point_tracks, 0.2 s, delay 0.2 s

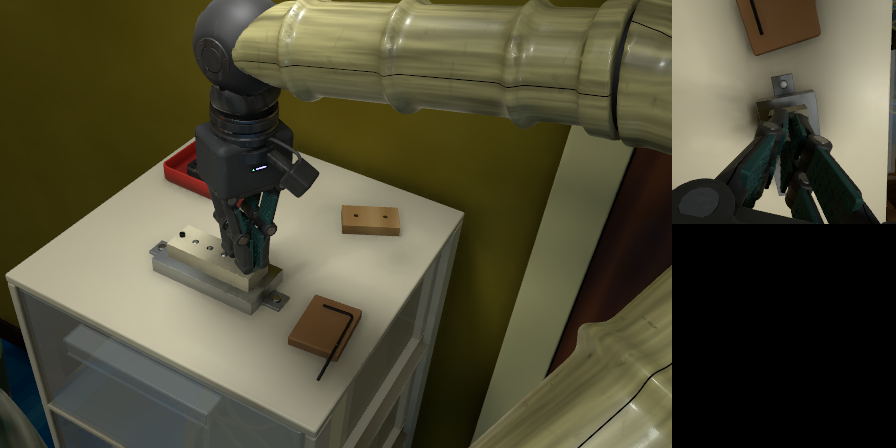R -96 23 778, -7 77 63, -82 31 -48, 6. Camera 1446, 7 -78 -63
0: (243.6, 150.1, 0.702)
1: (254.7, 240.8, 0.784)
2: (233.3, 248.6, 0.771)

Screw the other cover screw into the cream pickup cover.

0: (257.7, 151.4, 0.704)
1: (265.6, 248.8, 0.777)
2: (248.5, 243.5, 0.781)
